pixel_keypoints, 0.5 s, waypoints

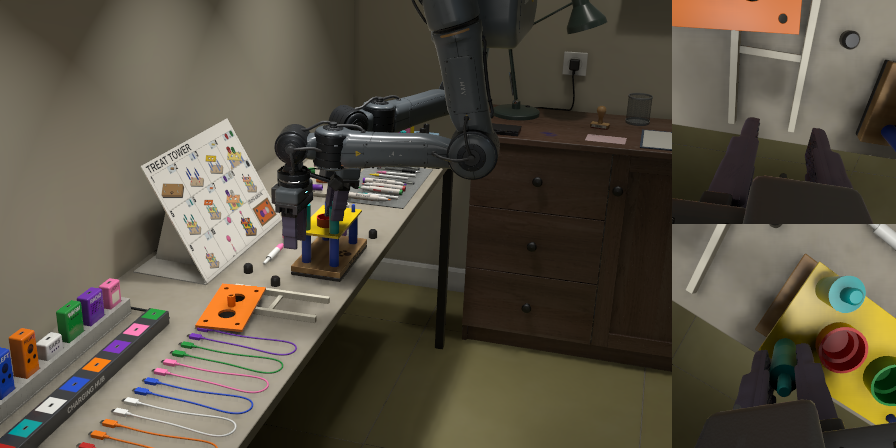R -4 -24 2125, -15 94 30, -44 -34 83, 21. L -87 31 1995, 0 93 37, 33 -35 88, 40. Base. Camera 926, 0 -93 -37

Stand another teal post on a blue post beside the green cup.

R505402499503484496492472502 L458441500463513500453528500
